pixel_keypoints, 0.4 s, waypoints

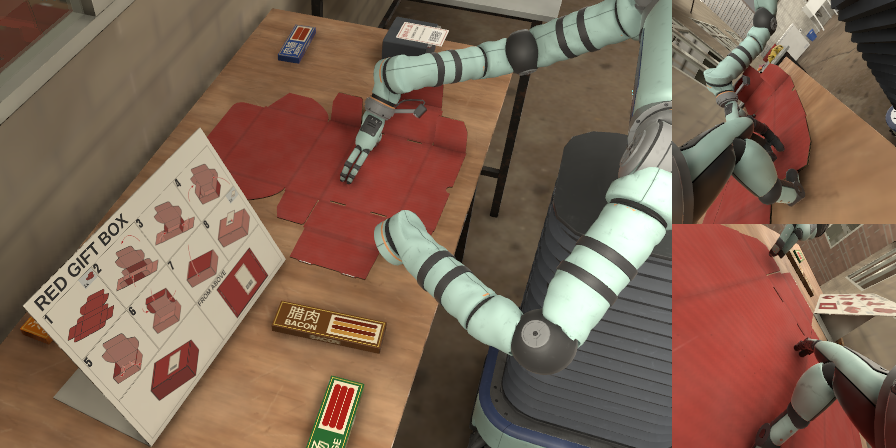R 54 -129 1567, -20 62 76, -46 62 -63, 81, tips 12 -32 88, 18 111 90, 3 111 91. L 130 40 1388, -1 55 84, -13 83 -55, 17, tips 13 -18 92, 14 -58 91, 5 -37 62. Base. Camera 1033, 0 -70 -72

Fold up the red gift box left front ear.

R537358507534398507513438507t505502502i502495503m503497503 L574465483568517494569501486t501496497i500500500m500500501 B500500500
